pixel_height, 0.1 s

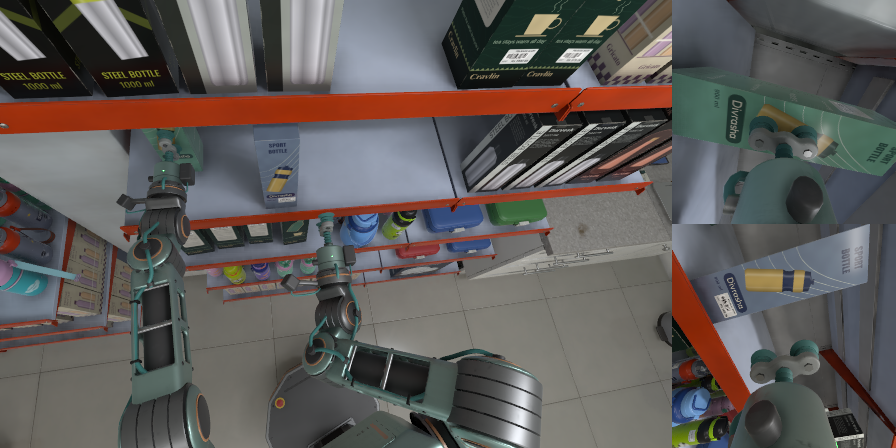R 58 630 246, -14 -1 99, 0 -100 -1, 40. L -265 627 402, -13 0 99, -1 -100 0, 0. Camera 760, 12 93 35, 99 -13 0

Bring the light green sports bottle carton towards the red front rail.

R324219131 L167141141500500500500
